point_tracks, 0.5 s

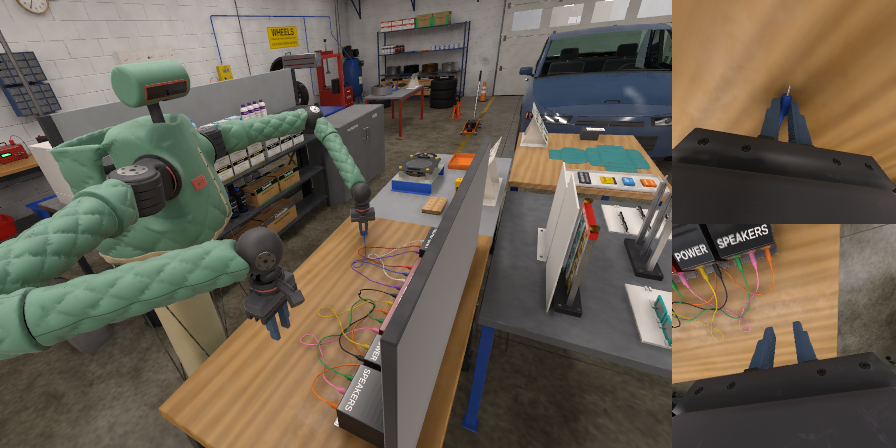R -123 230 706, 10 87 49, -48 47 -74, 26. L 133 40 1533, 10 87 49, 99 -8 -6, 13. Base. Camera 814, -10 -87 -49
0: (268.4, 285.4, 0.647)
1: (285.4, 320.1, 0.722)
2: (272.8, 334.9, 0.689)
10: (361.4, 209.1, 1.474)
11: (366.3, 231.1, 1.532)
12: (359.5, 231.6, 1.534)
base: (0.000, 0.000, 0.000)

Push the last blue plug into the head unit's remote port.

10: (362.0, 199.9, 1.443)
11: (365.7, 222.9, 1.500)
12: (361.3, 223.1, 1.503)
